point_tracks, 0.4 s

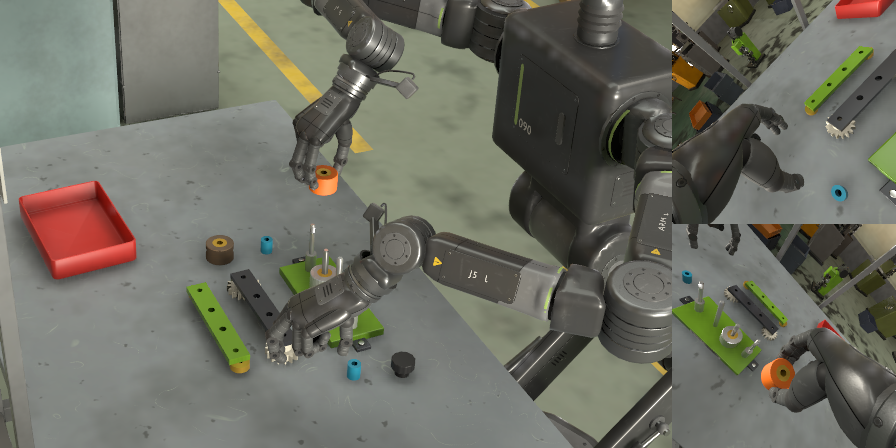R -20 -80 1799, -5 82 57, -77 33 -54, 38, tips 14 20 124, 24 73 125, 6 72 125, -10 42 56, -22 42 51. L -33 173 1548, -8 78 62, 98 -3 17, 71, tips 15 -4 125, 23 -90 125, 6 -90 125, -10 -40 66, -22 -39 59. Base. Camera 1106, 6 -82 -57
0: (326.0, 107.6, 1.731)
1: (336.3, 168.0, 1.814)
2: (308.3, 178.8, 1.783)
3: (0.014, 0.020, 0.124)
4: (0.024, 0.073, 0.125)
5: (0.006, 0.072, 0.125)
6: (-0.010, 0.042, 0.056)
7: (-0.022, 0.042, 0.051)
10: (317.3, 283.0, 1.474)
11: (343.2, 346.3, 1.556)
12: (278.3, 349.7, 1.540)
13: (0.015, -0.004, 0.125)
14: (0.023, -0.090, 0.125)
15: (0.006, -0.090, 0.125)
16: (-0.010, -0.040, 0.066)
17: (-0.022, -0.039, 0.059)
base: (0.000, 0.000, 0.000)

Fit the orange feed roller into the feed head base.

0: (338.2, 141.4, 1.647)
1: (343.6, 204.0, 1.728)
2: (324.4, 214.5, 1.702)
3: (0.017, 0.056, 0.112)
4: (0.022, 0.053, 0.121)
5: (0.005, 0.054, 0.119)
6: (-0.011, 0.042, 0.057)
7: (-0.021, 0.041, 0.052)
10: (317.7, 282.9, 1.474)
11: (343.7, 346.2, 1.556)
12: (278.4, 349.6, 1.540)
13: (0.015, -0.003, 0.125)
16: (-0.010, -0.041, 0.066)
17: (-0.021, -0.039, 0.058)
